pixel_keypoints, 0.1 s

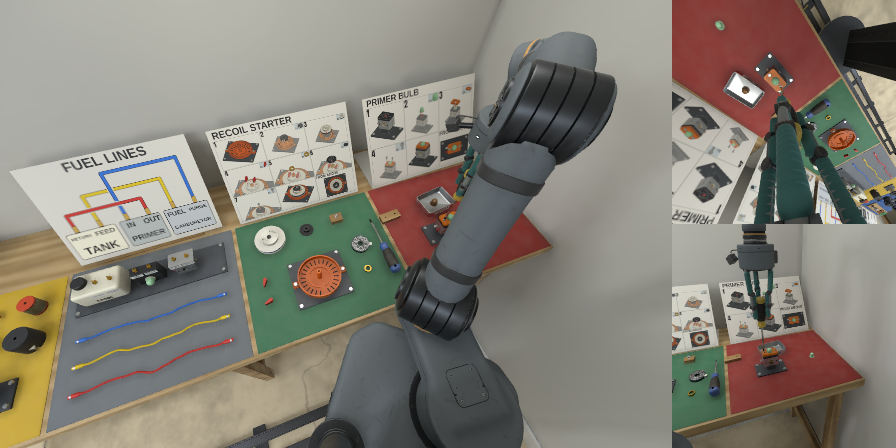R 329 -97 699, -1 54 84, 34 79 -51, 31. Camera 772, 0 -54 -84

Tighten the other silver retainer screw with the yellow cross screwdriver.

R648389503627435497627451507
